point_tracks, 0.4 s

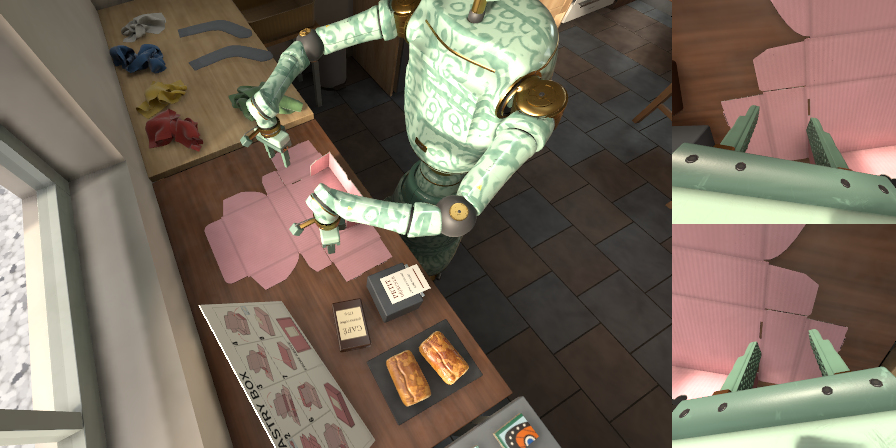R -189 -219 1128, 8 54 84, -78 -49 39, 61. L -19 43 970, 2 45 89, -17 -88 45, 61. Base. Camera 950, -4 -51 -86
0: (269.7, 129.9, 1.028)
1: (287.2, 162.7, 1.112)
2: (269.8, 152.6, 1.144)
10: (326.5, 218.9, 0.863)
11: (326.3, 225.6, 0.988)
12: (330.7, 251.0, 0.952)
base: (0.000, 0.000, 0.000)

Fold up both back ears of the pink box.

0: (261.0, 141.9, 1.068)
1: (274.6, 175.5, 1.146)
2: (264.9, 161.2, 1.188)
10: (319.9, 238.4, 0.890)
11: (315.0, 243.9, 1.013)
12: (328.0, 266.3, 0.981)
